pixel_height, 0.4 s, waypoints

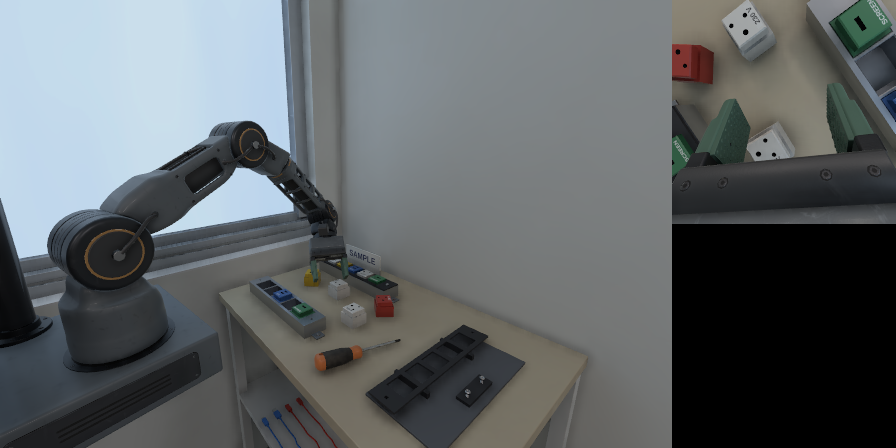R -23 351 784, 13 76 -63, -98 0 -21, 72. Base. Camera 438, -1 26 97, 100 2 0

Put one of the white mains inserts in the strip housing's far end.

R339272074500451500500 B500500500
